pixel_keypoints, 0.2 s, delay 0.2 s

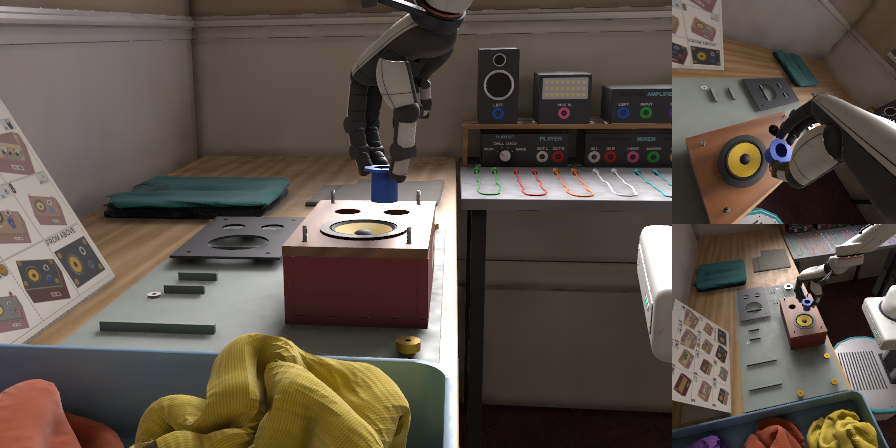R 63 -78 1043, 1 97 22, -45 -20 87, 41, tips 22 35 176, 34 97 178, 8 97 178, -14 60 80, -31 60 73. Base. Camera 347, -2 -97 -23

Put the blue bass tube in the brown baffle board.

R559286556568422564550415549t501520495i499490498m500489497r500500500l501500500 B500500500
